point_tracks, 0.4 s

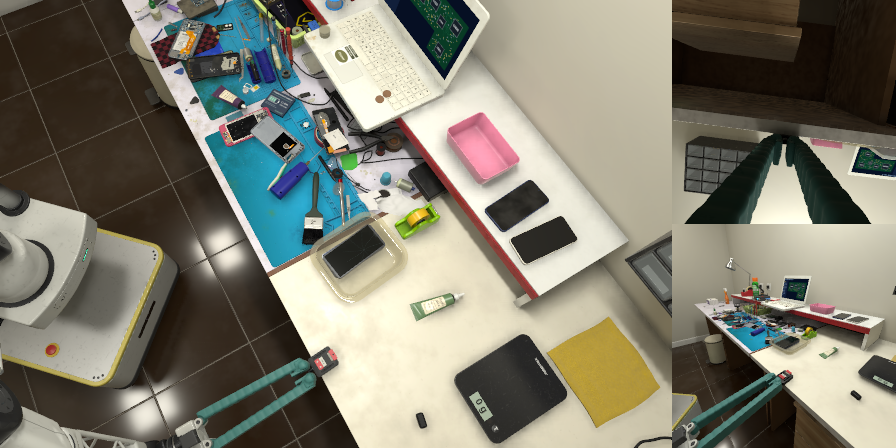R -78 352 1109, 87 -50 7, -49 -81 32, 6. Camera 1179, 1 -36 -93
0: (256.5, 400.6, 1.101)
1: (304.2, 379.0, 1.105)
2: (299.0, 368.7, 1.113)

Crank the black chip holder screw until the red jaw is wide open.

0: (256.5, 400.7, 1.101)
1: (305.4, 381.3, 1.104)
2: (297.9, 366.6, 1.116)
